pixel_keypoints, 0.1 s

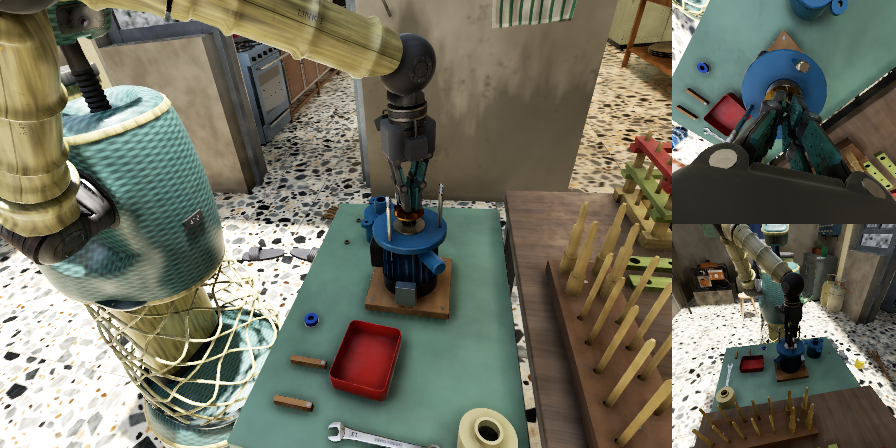R 135 -51 687, 12 82 56, 97 -21 10, 8. Camera 597, -13 -81 -57

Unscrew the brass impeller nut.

R571366499568461496575454506
